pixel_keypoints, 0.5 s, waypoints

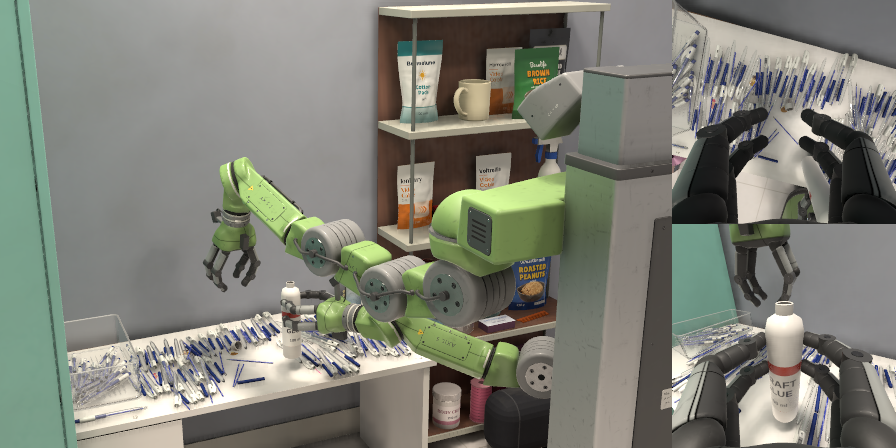R -92 183 1878, -81 -7 58, 58 -25 78, 34, tips 19 -24 146, 18 26 146, -18 25 146, -18 -24 145. L -237 124 1933, -14 87 47, 80 -18 58, 36, tips 18 26 146, 18 -26 147, -18 -26 147, -18 26 147. Camera 867, -1 -96 -29

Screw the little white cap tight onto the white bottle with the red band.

R527622501479614508491605501t500533484i499452472m499452471r499544474 L400545519400606520383615520t500499500i500501500m500501500r500499500
